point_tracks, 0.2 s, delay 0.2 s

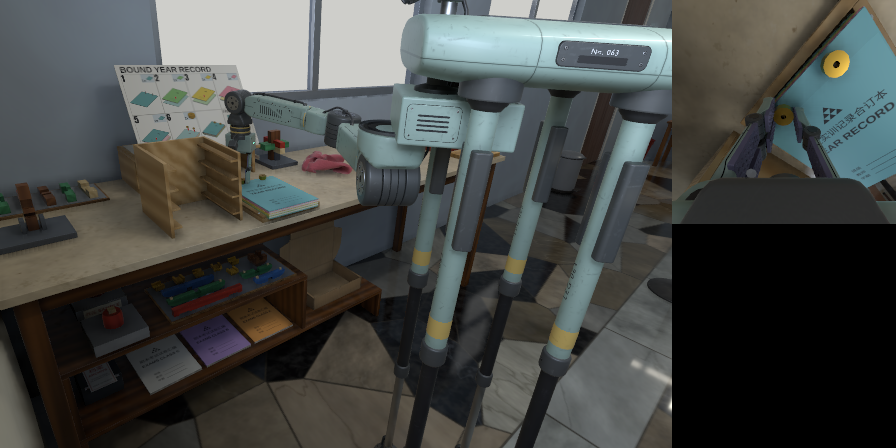R -313 -155 1379, -6 90 42, 99 11 -9, 23. Base. Camera 521, 6 -90 -42
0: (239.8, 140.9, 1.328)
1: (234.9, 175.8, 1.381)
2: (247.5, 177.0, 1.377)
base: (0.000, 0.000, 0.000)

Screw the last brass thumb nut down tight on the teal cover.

0: (239.8, 141.2, 1.329)
1: (237.2, 175.8, 1.386)
2: (245.1, 177.7, 1.373)
